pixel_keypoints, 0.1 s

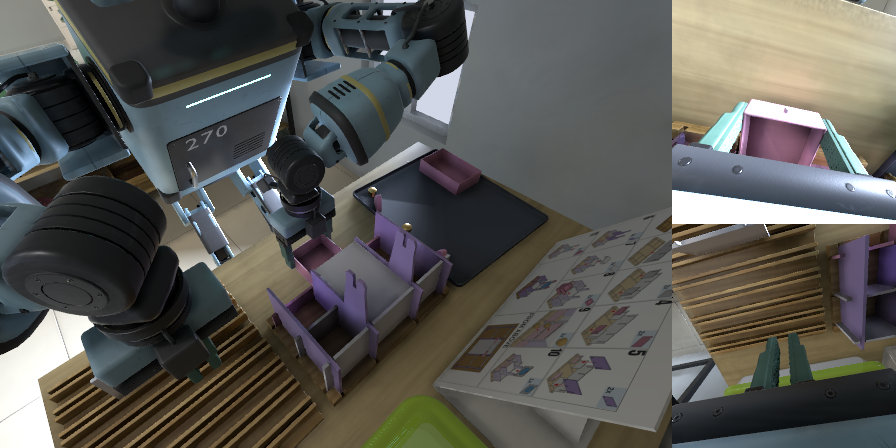R -150 156 373, 4 68 73, 75 -51 43, 12. L -54 50 667, 4 68 73, 75 -50 43, 82. Base. Camera 1322, -4 -68 -73

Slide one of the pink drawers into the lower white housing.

R319628501 L474481480496527480461565485
